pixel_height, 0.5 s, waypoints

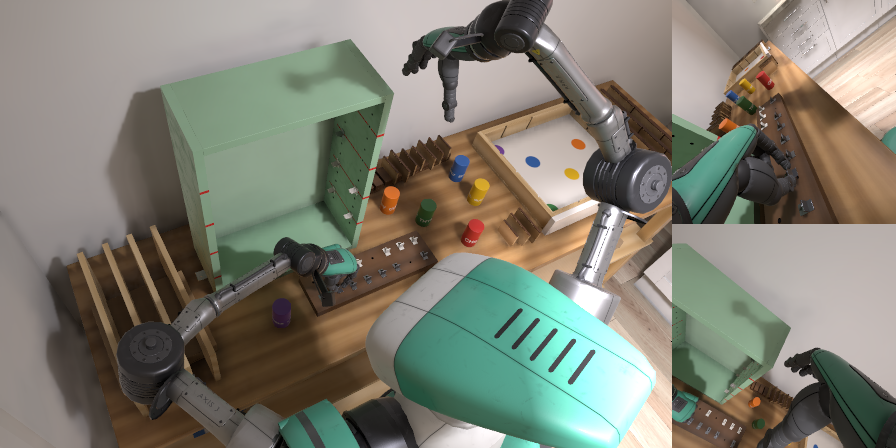R 207 569 673, 0 100 0, -46 0 89, 96, tips 15 -12 123, 21 106 124, 4 106 125, -13 107 122, -28 104 102. L 116 1068 585, 5 100 2, -86 5 -50, 1, tips 15 -35 124, 16 -58 126, 6 -44 69, -10 -41 61, -21 -40 55. Base. Camera 1126, 8 81 57, 99 -10 0

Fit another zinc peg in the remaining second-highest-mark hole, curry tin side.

R428090557500500500500 L346250168488456457499t501495499i501505499m500500500r500500500l500500501 B500500500
